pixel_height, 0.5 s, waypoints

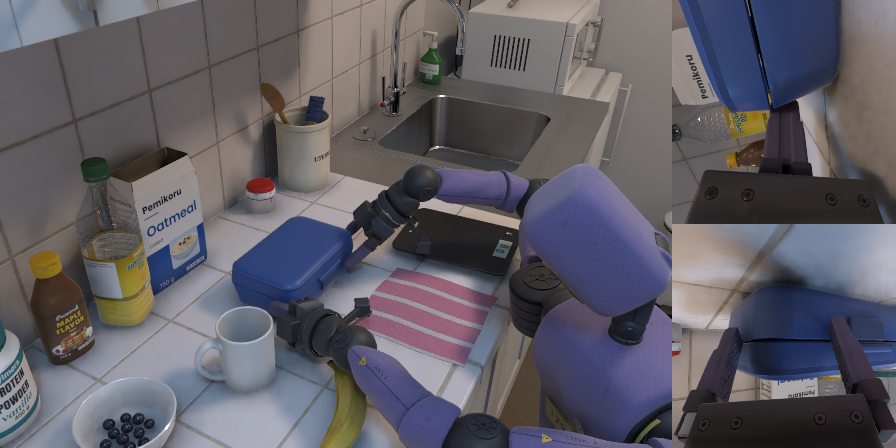R 22 603 905, -69 73 -1, 9 7 -99, 68. L -93 611 740, -66 20 72, -5 95 -31, 0. Camera 647, 0 52 85, 100 0 0

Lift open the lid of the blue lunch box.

R343250042491502508500 L282305035499503500501
